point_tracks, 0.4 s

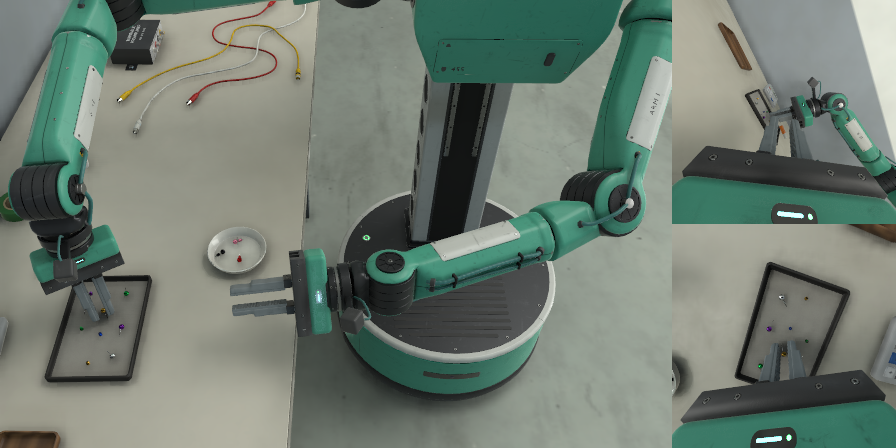R -351 126 966, 12 80 58, -87 37 -34, 12. L -132 104 891, -99 10 -9, -8 -97 -22, 18. Camera 830, 0 -67 -75
0: (70.5, 244.2, 0.896)
1: (109.6, 303.1, 0.971)
2: (88.5, 312.0, 0.960)
10: (325.9, 288.9, 0.902)
11: (237.6, 285.8, 0.887)
12: (240.7, 311.7, 0.895)

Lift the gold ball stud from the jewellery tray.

0: (73.4, 245.4, 0.903)
1: (112.1, 303.8, 0.978)
2: (91.1, 312.5, 0.968)
10: (326.0, 288.9, 0.902)
11: (237.7, 285.7, 0.887)
12: (240.8, 311.7, 0.895)
